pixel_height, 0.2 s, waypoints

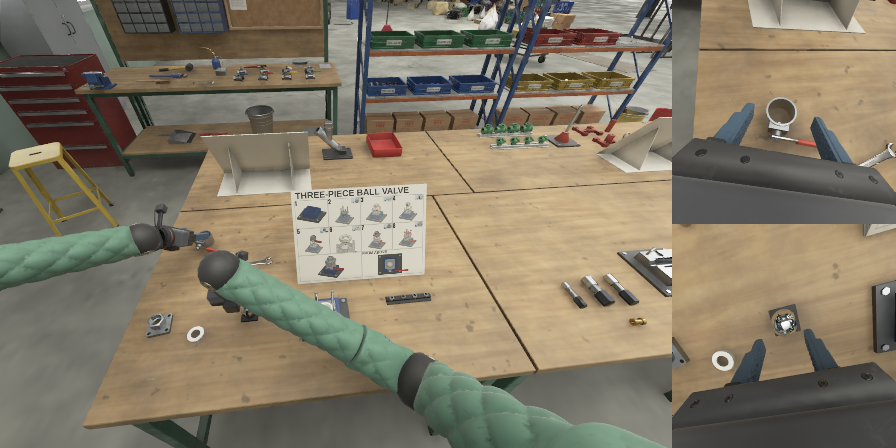R -251 692 418, -2 98 17, 100 0 9, 54. L -484 682 695, 20 63 75, 97 0 -26, 80. Base. Head 0 42. Camera 764, 0 67 74, 100 -1 0

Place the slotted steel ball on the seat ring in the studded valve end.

R245304057483498499500 L193232082 B500500500 E500500
